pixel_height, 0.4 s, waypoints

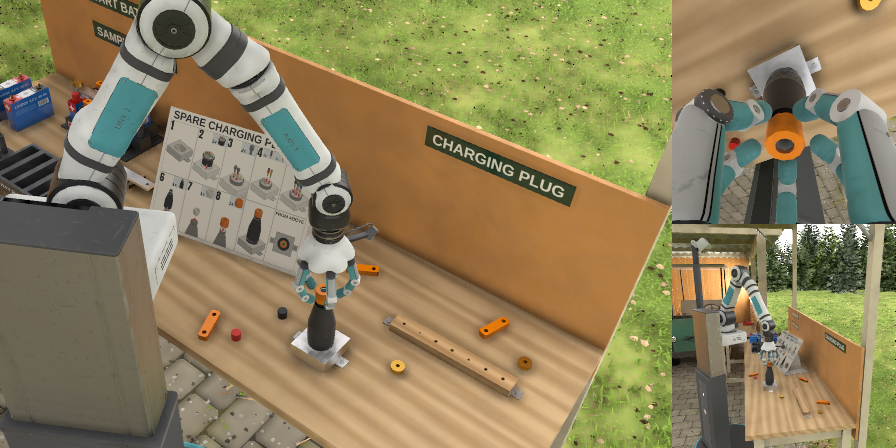R 31 1027 1003, -1 100 0, -42 0 -91, 46, tips 0 -30 146, 28 -12 146, 21 23 146, -15 27 146, -29 -7 145. Base. Camera 1207, 3 65 76, 100 -5 0

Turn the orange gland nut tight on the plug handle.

R323289184500500500504t500498500i503501501m499503501r496500500l497497500
